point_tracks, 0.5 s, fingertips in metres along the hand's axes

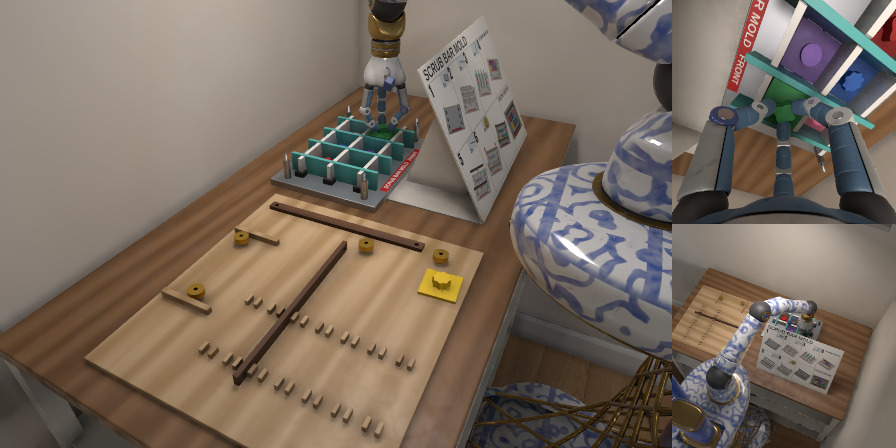R 104 -223 1064, 2 84 54, -87 -25 42, 21, tips 0 -19 146, 16 8 146, -16 9 146. Base. Camera 522, -2 -81 -59
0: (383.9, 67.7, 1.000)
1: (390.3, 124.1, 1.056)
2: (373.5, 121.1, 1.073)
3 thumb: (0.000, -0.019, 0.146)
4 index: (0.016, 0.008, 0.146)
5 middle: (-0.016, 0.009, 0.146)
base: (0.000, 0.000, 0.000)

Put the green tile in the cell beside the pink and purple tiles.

0: (383.6, 73.1, 1.006)
1: (386.8, 128.4, 1.066)
2: (376.3, 126.4, 1.076)
3 thumb: (0.000, -0.007, 0.140)
4 index: (0.004, -0.001, 0.139)
5 middle: (-0.005, 0.001, 0.140)
